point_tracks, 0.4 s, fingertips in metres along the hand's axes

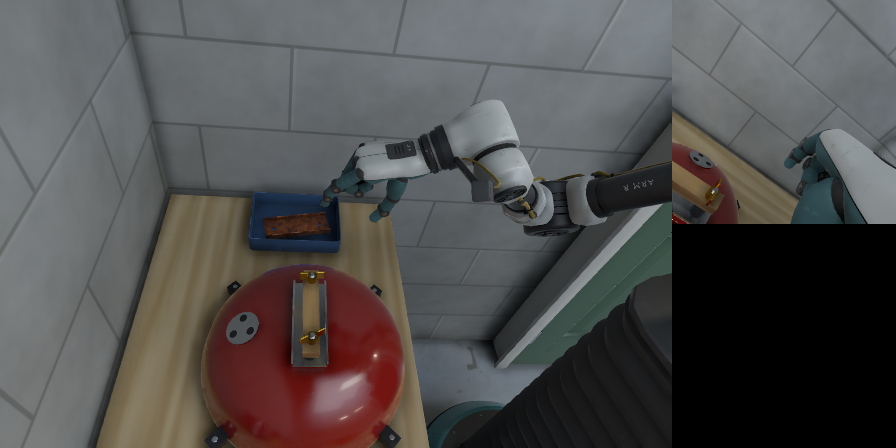R 25 -25 678, -46 61 65, -88 -26 -39, 49, tips 15 3 124, 15 91 125, 7 44 74, -10 40 66, -22 39 60. Base. Camera 808, 11 -66 -74
0: (393.3, 152.2, 0.601)
1: (369.7, 213.0, 0.692)
2: (331.1, 200.8, 0.665)
3 thumb: (0.015, 0.003, 0.124)
4 index: (0.015, 0.091, 0.125)
5 middle: (0.007, 0.044, 0.074)
6 ring: (-0.010, 0.040, 0.066)
7 little: (-0.022, 0.039, 0.060)
base: (0.000, 0.000, 0.000)

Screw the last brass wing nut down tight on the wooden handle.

done
